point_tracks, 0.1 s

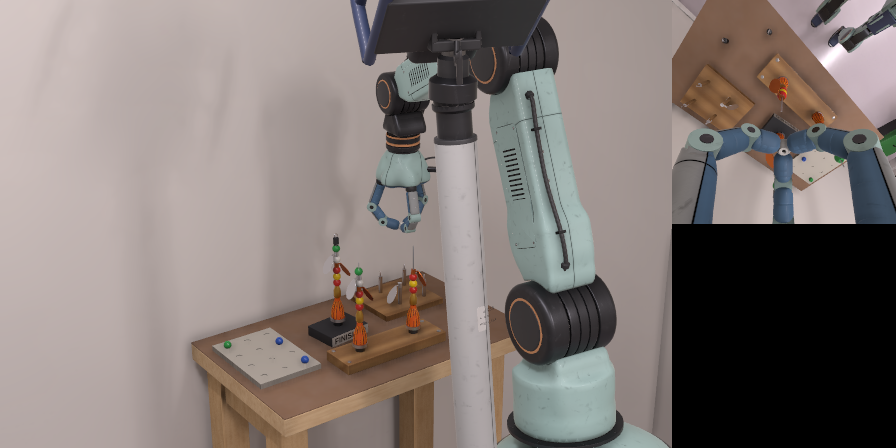R 119 9 1934, 2 93 36, -66 28 -69, 9, tips 0 -13 132, 10 6 132, -12 6 132. Base. Camera 937, -2 -93 -36
0: (401.9, 164.1, 1.891)
1: (406.8, 225.9, 1.945)
2: (396.6, 230.6, 1.924)
3: (0.000, -0.013, 0.132)
4: (0.010, 0.006, 0.132)
5: (-0.012, 0.006, 0.132)
base: (0.000, 0.000, 0.000)

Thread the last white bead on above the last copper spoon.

0: (411.3, 171.4, 1.895)
1: (414.9, 233.6, 1.945)
2: (407.5, 236.8, 1.932)
3: (0.000, -0.011, 0.131)
4: (0.007, 0.004, 0.130)
5: (-0.008, 0.005, 0.130)
